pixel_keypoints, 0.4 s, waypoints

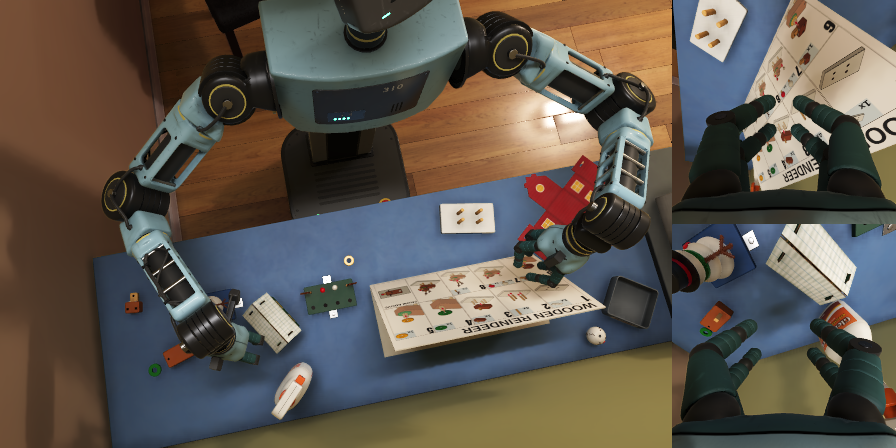R -202 248 938, 1 37 93, 98 17 -8, 54, tips 18 -35 131, 19 35 131, -19 35 131, -19 -35 131. L 379 77 904, -19 37 91, 66 73 -16, 17, tips 18 17 131, 19 -16 131, -19 -17 131, -19 16 131. Base. Camera 1869, 0 -18 -98

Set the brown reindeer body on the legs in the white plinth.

R348703526343690525371728522t500500500i500500500m500500500r500500500 L733527500699566500687549499i500500500m500500500r500501500
